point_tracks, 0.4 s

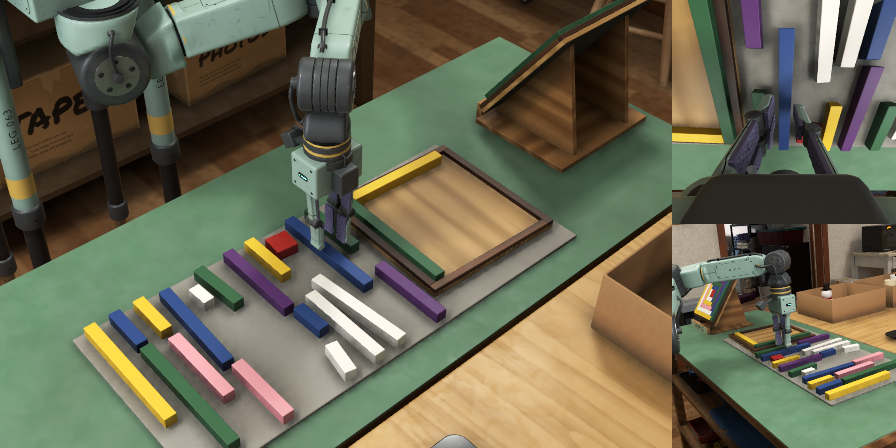R -12 10 1378, 0 75 66, -75 43 -50, 24. Base. Camera 1769, 0 -75 -66
0: (326.2, 163.3, 1.300)
1: (338.3, 223.6, 1.389)
2: (314.8, 237.1, 1.367)
base: (0.000, 0.000, 0.000)

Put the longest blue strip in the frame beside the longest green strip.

0: (325.8, 165.0, 1.299)
1: (337.7, 225.5, 1.389)
2: (314.2, 238.6, 1.367)
